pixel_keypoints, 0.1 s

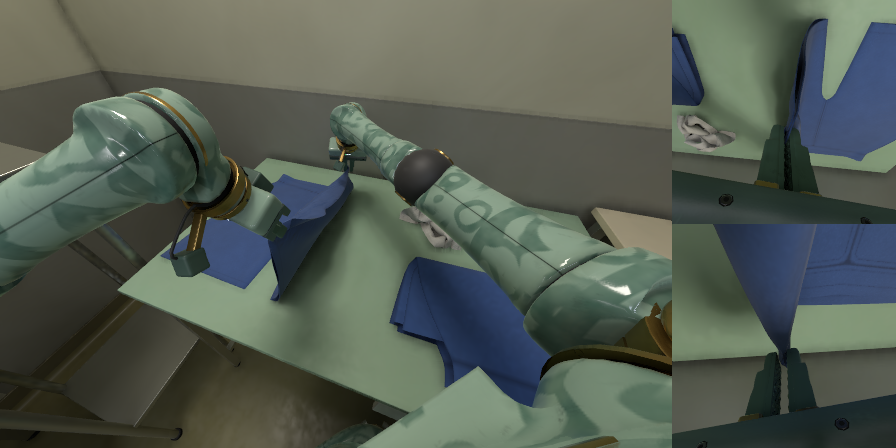R 43 -192 758, 6 31 95, -99 -7 8, 8. L -99 8 375, 23 34 91, -86 -36 36, 3. Base. Head -25 45. Camera 1309, 0 -71 -71

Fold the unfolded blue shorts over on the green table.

R511380500514414500508414499 L391457498436503496443508501 B514509506
